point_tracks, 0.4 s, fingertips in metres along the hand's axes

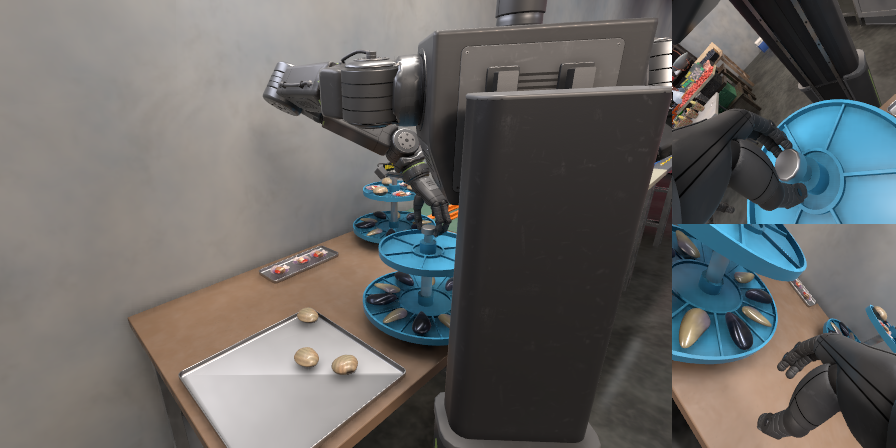R 426 73 977, 4 93 36, -87 -14 48, 49, tips 13 9 104, 20 70 105, 5 70 105, -8 34 55, -18 33 50. L 214 10 858, 6 94 34, -61 -24 76, 37, tips 12 -15 104, 20 -65 106, 5 -64 106, -8 -34 56, -18 -33 50. Base. Camera 566, -5 -93 -35
0: (502.5, 207.3, 0.935)
1: (511.6, 253.0, 0.961)
2: (483.4, 248.4, 0.994)
3 thumb: (0.013, 0.009, 0.104)
4 index: (0.020, 0.070, 0.105)
5 middle: (0.005, 0.070, 0.105)
6 ring: (-0.008, 0.034, 0.055)
7 little: (-0.018, 0.033, 0.050)
10: (429.7, 176.3, 0.817)
11: (418.5, 224.5, 0.879)
12: (438.2, 230.6, 0.836)
13 thumb: (0.012, -0.015, 0.104)
14 index: (0.020, -0.065, 0.106)
15 middle: (0.005, -0.064, 0.106)
16 ring: (-0.008, -0.034, 0.056)
17 little: (-0.018, -0.033, 0.050)
base: (0.000, 0.000, 0.000)

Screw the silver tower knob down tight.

0: (502.4, 207.3, 0.934)
1: (511.5, 253.0, 0.961)
2: (483.2, 248.4, 0.994)
10: (429.3, 176.0, 0.816)
11: (421.4, 226.5, 0.865)
12: (435.7, 228.2, 0.848)
13 thumb: (0.014, -0.031, 0.102)
14 index: (0.020, -0.054, 0.105)
15 middle: (0.005, -0.053, 0.103)
16 ring: (-0.008, -0.034, 0.055)
17 little: (-0.017, -0.033, 0.049)
